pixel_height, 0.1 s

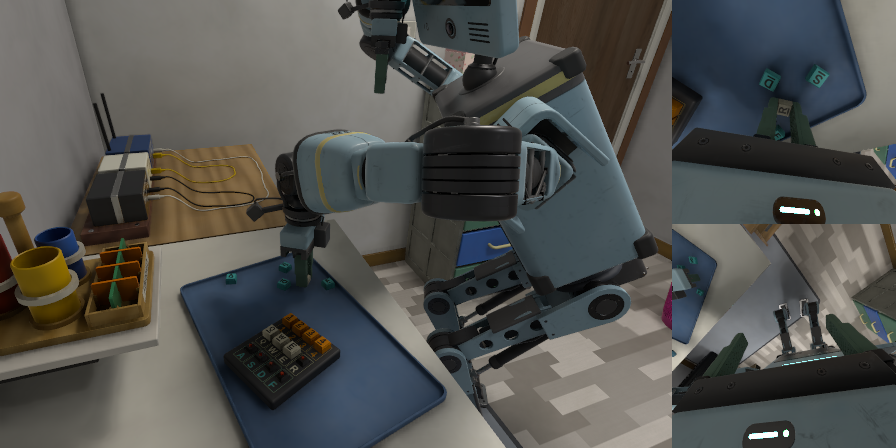R 99 142 891, 0 100 0, 14 0 99, 110. L -49 449 611, 0 100 -1, 24 1 97, 18. Base. Camera 467, 1 48 88, 100 -2 0

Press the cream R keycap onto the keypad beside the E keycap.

L303272027500500500491 B500500500
